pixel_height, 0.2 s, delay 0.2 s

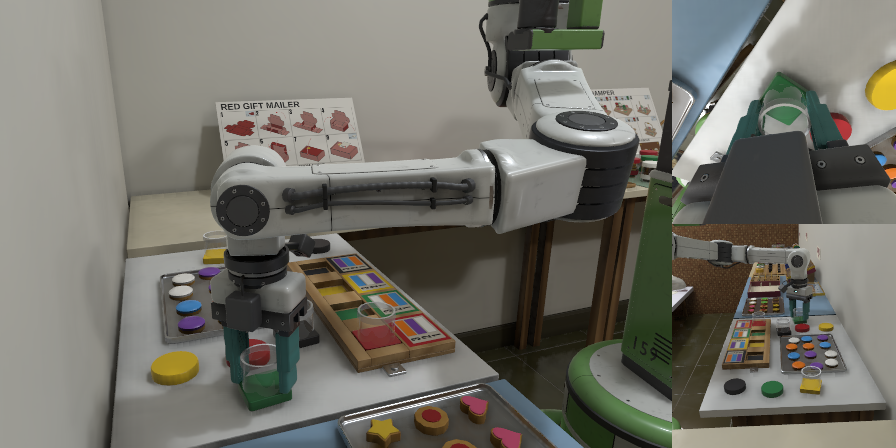R -87 344 529, 0 100 0, -94 0 33, 51. Base. Camera 372, 0 30 96, 100 1 0

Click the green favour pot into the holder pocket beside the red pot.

R262348058500500500497 B500500500
